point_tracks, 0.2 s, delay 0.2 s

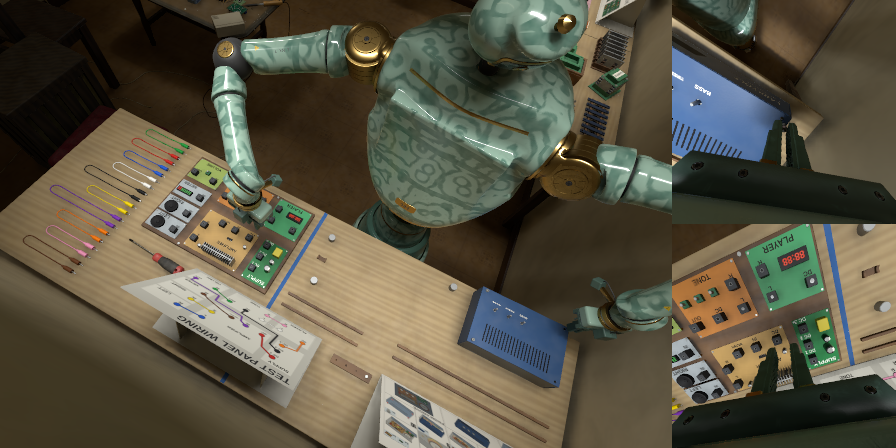R -227 -5 988, -10 44 89, 82 55 -18, 18. L 649 282 966, -10 45 89, 99 16 4, 8. Base. Camera 1034, 10 -44 -89
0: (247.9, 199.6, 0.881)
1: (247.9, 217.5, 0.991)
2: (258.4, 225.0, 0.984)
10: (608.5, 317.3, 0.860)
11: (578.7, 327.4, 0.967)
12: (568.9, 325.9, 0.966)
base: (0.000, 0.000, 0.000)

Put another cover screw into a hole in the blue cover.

0: (247.8, 199.6, 0.881)
1: (247.8, 217.5, 0.992)
2: (258.3, 224.9, 0.985)
10: (608.3, 317.8, 0.859)
11: (577.1, 327.8, 0.966)
12: (570.0, 326.7, 0.965)
